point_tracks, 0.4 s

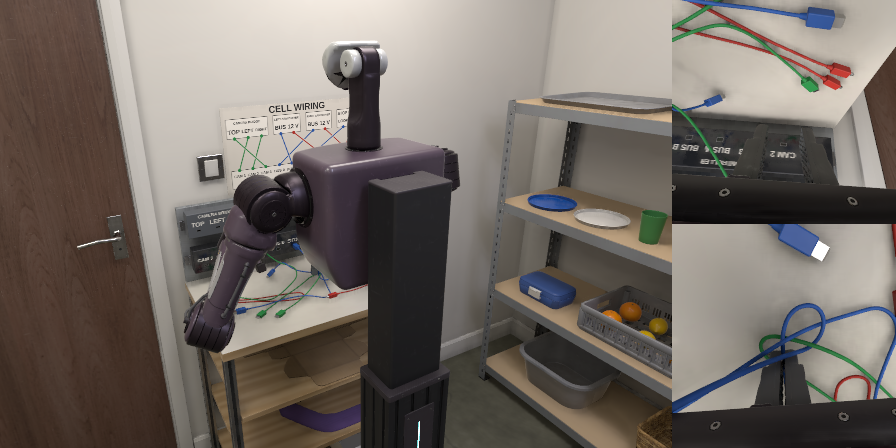R -75 162 1653, -8 94 34, 25 35 -90, 2. L -289 127 1479, -28 52 81, -89 19 -43, 30. Base. Camera 792, -2 -93 -36
0: (315.6, 237.8, 1.612)
1: (312.6, 268.4, 1.663)
2: (313.9, 271.2, 1.643)
10: (247.0, 245.2, 1.382)
11: (234.1, 265.8, 1.468)
12: (249.7, 262.2, 1.490)
base: (0.000, 0.000, 0.000)

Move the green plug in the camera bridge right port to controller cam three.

0: (315.9, 237.9, 1.613)
1: (312.9, 268.6, 1.663)
2: (314.1, 271.2, 1.645)
10: (251.5, 214.5, 1.404)
11: (238.0, 236.2, 1.489)
12: (253.5, 233.0, 1.512)
